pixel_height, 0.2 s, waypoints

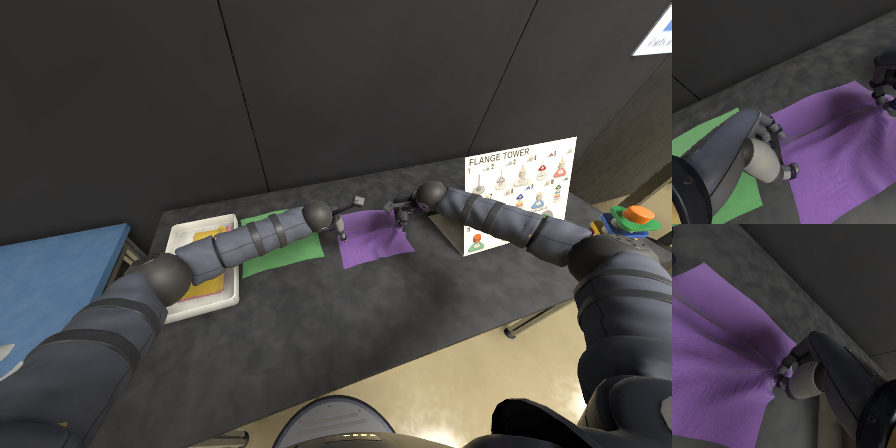R 217 547 535, 9 100 0, -20 1 98, 0, tips 16 39 123, 17 53 124, 7 45 63, -10 43 56, -22 41 51. L 22 535 482, 37 93 4, 18 -3 -98, 28, tips 15 -18 125, 15 -77 125, 6 -44 74, -10 -40 66, -21 -39 59. Base. Head -8 46. Camera 580, 0 72 70, 100 0 0

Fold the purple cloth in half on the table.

Rt502516494i502485493m500500500r500500500l500500500 L342230042501500500501t500500500i500500500m500500499r500500500l500499500 B500500500
